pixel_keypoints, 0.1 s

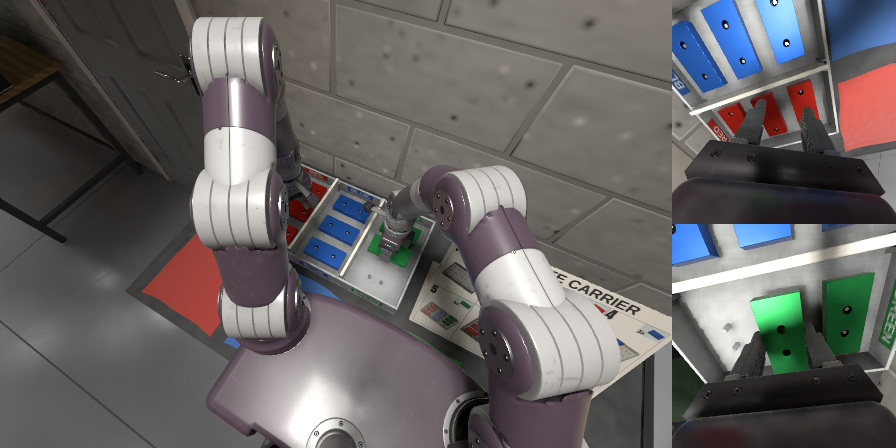R 151 70 841, 0 50 86, 48 -76 44, 54. L -110 -43 806, 0 50 87, -85 45 -26, 50. Base. Camera 819, 0 -51 -86

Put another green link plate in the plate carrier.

R559504502548549505556522499 B500500500
